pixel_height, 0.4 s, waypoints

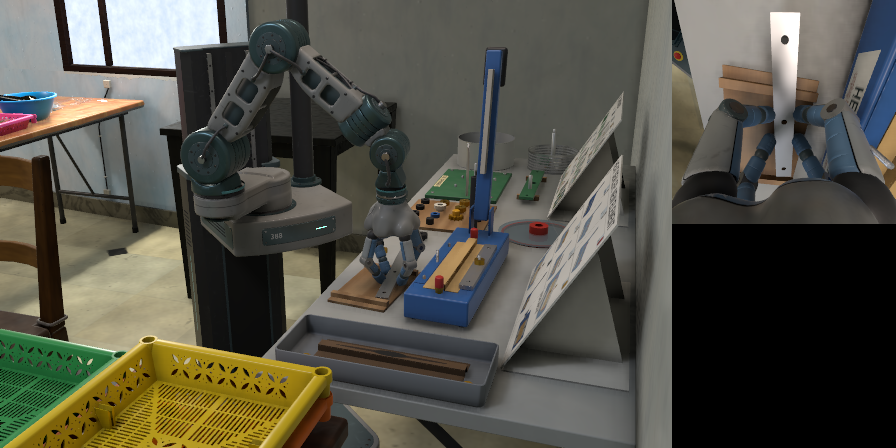R 103 588 1364, 3 100 5, 47 3 -88, 37, tips 0 -28 157, 29 0 157, 0 29 157, -29 0 157. Base. Camera 613, -1 33 94, 100 2 0

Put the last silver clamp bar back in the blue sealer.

R393268033500500500483t500515494i477500490m500478490r522500490 B501500500
